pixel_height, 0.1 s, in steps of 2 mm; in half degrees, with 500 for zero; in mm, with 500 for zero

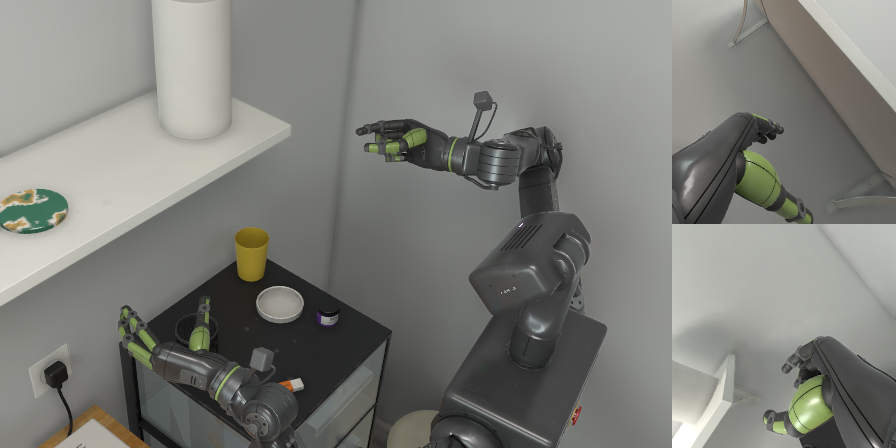R 113 676 1116, -98 8 -17, -15 17 97, 35, tips 15 12 124, 16 80 125, 6 44 74, -10 40 67, -21 39 60. L -183 825 830, -37 -17 91, 92 8 38, 96, tips 15 12 123, 21 -106 124, 4 -106 125, -13 -107 122, -28 -104 102. Camera 2011, 5 61 79, 100 -9 0

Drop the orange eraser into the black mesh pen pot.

R356168644506495491493t500503500i500496500m501500500r500500499l500500499 L165308593500500500500
